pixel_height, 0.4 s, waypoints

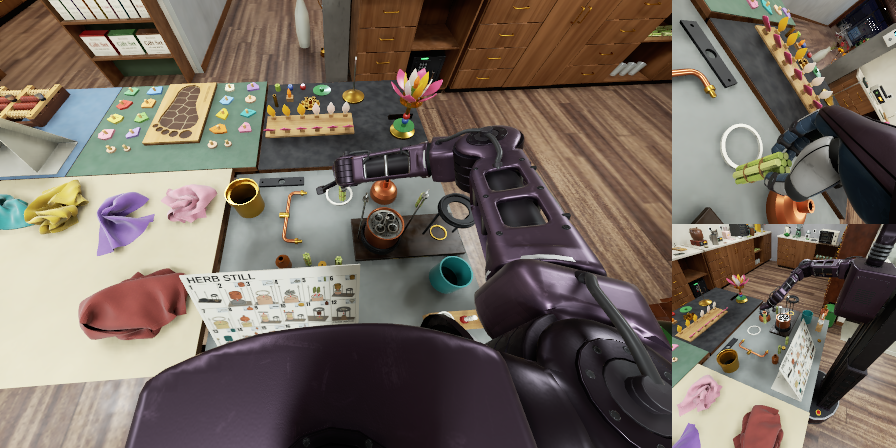R 20 571 448, 16 99 4, -26 0 97, 17, tips 13 25 104, 20 55 105, 5 54 105, -8 35 48, -18 34 43. Base. Camera 776, 0 88 47, 100 0 0

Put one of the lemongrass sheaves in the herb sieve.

R367181231499480502485t501512496i498492498m501494498r500501499l500501500 B500500500
